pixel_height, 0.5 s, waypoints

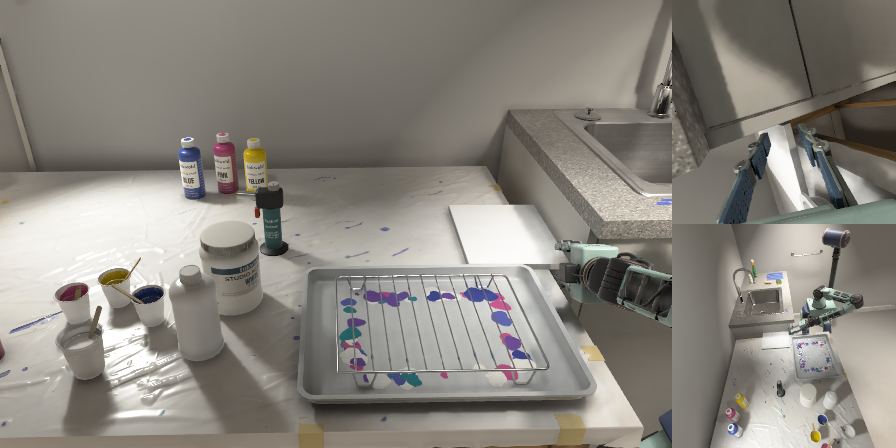R 446 628 945, 6 45 89, 0 89 -45, 49. Camera 652, 0 49 87, 100 1 0

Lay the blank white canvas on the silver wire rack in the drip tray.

R559251030507500500485
